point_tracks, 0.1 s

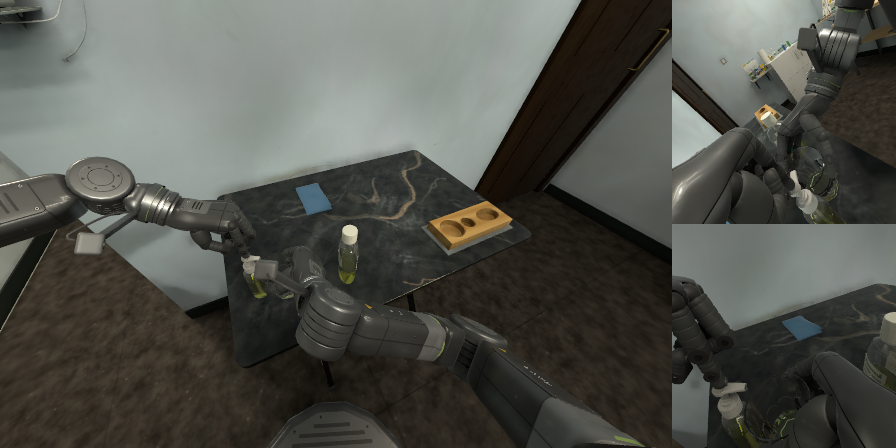R -123 102 483, -69 30 66, 29 -71 64, 71, tips 15 5 125, 20 97 127, 4 86 126, -13 89 121, -28 90 109. L -182 57 441, 30 68 67, -95 31 11, 0, tips 21 -44 80, 17 -49 125, 6 -44 74, -10 -40 66, -22 -39 60. Base. Head -3 37. Camera 512, 1 -69 -72
0: (312.7, 259.4, 0.405)
1: (267.6, 289.5, 0.454)
2: (287.1, 253.5, 0.512)
3: (0.015, 0.005, 0.125)
4: (0.020, 0.097, 0.127)
5: (0.004, 0.086, 0.126)
6: (-0.013, 0.089, 0.121)
7: (-0.028, 0.090, 0.109)
10: (199.8, 207.5, 0.361)
11: (237.9, 253.4, 0.442)
12: (247.0, 250.4, 0.440)
13: (0.021, -0.044, 0.080)
14: (0.017, -0.049, 0.125)
15: (0.006, -0.044, 0.074)
16: (-0.010, -0.040, 0.066)
17: (-0.022, -0.039, 0.060)
base: (0.000, 0.000, 0.000)
head: (-0.047, 0.637)

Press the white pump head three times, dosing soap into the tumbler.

0: (312.8, 259.2, 0.405)
1: (269.6, 286.0, 0.459)
2: (285.8, 256.1, 0.508)
3: (0.015, 0.025, 0.124)
4: (0.021, 0.093, 0.128)
5: (0.004, 0.078, 0.125)
10: (199.0, 205.1, 0.358)
11: (237.0, 251.9, 0.439)
12: (246.3, 249.0, 0.437)
13: (0.022, -0.044, 0.081)
15: (0.006, -0.043, 0.075)
